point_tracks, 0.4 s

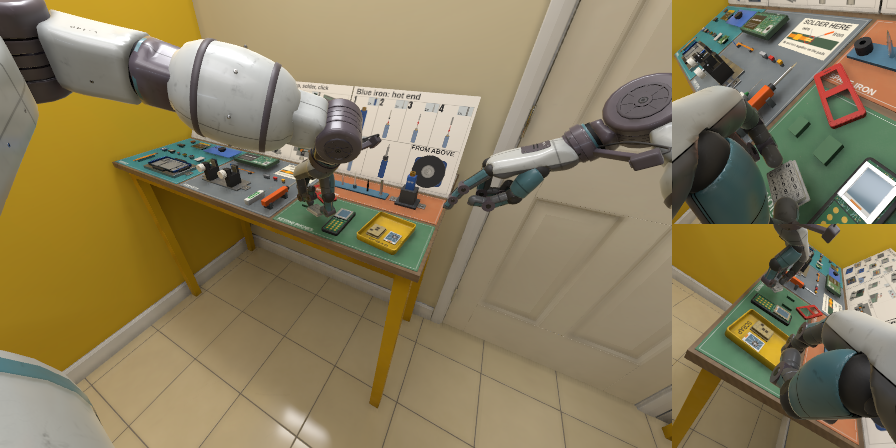R 319 -23 532, -10 77 63, -87 -38 33, 0, tips 44 96 117, 40 136 150, 7 50 80. L -52 -37 655, 2 82 58, 67 42 -61, 20, tips 24 -29 134, 26 -85 136, 9 -54 80. Camera 399, 0 -81 -59
0: (518.5, 158.7, 0.456)
1: (491.9, 213.6, 0.529)
2: (481.8, 210.1, 0.535)
3: (0.044, 0.096, 0.117)
4: (0.040, 0.136, 0.150)
5: (0.007, 0.050, 0.080)
10: (311.7, 164.6, 0.586)
11: (319.7, 211.7, 0.643)
12: (310.2, 205.8, 0.667)
13: (0.024, -0.029, 0.134)
14: (0.026, -0.085, 0.136)
15: (0.009, -0.054, 0.080)

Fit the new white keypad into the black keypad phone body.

0: (518.2, 158.7, 0.457)
1: (491.7, 213.6, 0.529)
2: (481.6, 210.1, 0.536)
3: (0.045, 0.096, 0.118)
4: (0.040, 0.135, 0.150)
10: (318.9, 165.3, 0.580)
11: (322.3, 212.4, 0.639)
12: (320.2, 207.4, 0.659)
13: (0.024, -0.033, 0.132)
14: (0.026, -0.080, 0.134)
15: (0.009, -0.056, 0.079)
